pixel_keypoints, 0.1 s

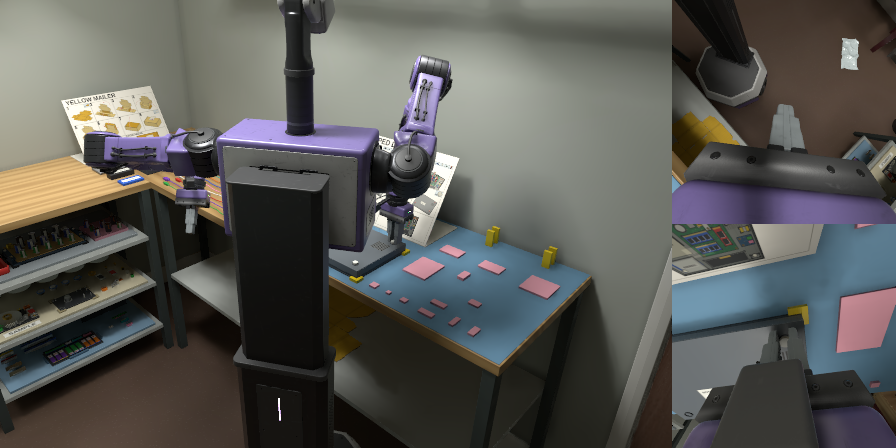R 184 44 1676, -1 89 45, 72 31 -61, 15. L -446 18 1647, -5 99 -13, -100 -4 6, 0. Base. Camera 840, 1 -89 -45

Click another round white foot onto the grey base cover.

R560473503554523502561526505 L358450501351507501358507501 B500500500
